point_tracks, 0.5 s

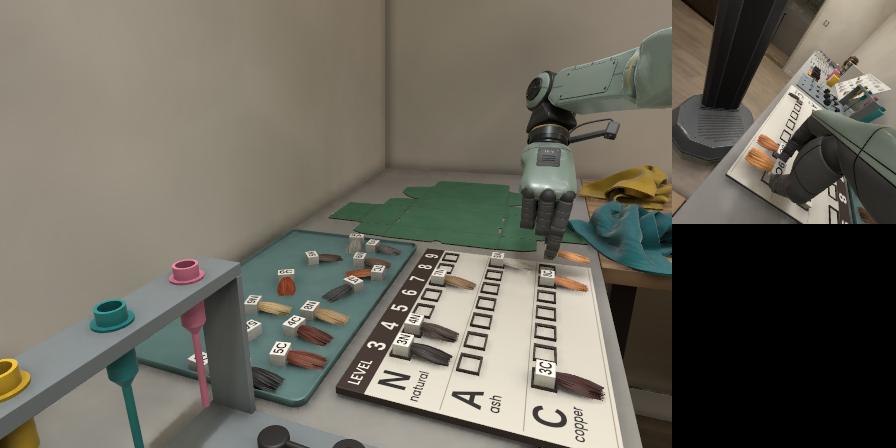R 354 33 768, 4 95 32, -40 30 -86, 12, tips 21 34 149, 22 75 150, 8 54 76, -14 52 67. Base. Camera 1149, -3 -95 -32
0: (557.8, 171.8, 0.730)
1: (549.5, 240.0, 0.781)
2: (549.4, 246.5, 0.754)
3: (0.021, 0.034, 0.149)
4: (0.022, 0.075, 0.150)
5: (0.008, 0.054, 0.076)
6: (-0.014, 0.052, 0.067)
base: (0.000, 0.000, 0.000)

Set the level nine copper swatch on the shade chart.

0: (554.6, 181.6, 0.735)
1: (546.8, 249.8, 0.782)
2: (546.7, 254.2, 0.764)
3: (0.022, 0.051, 0.144)
4: (0.024, 0.057, 0.145)
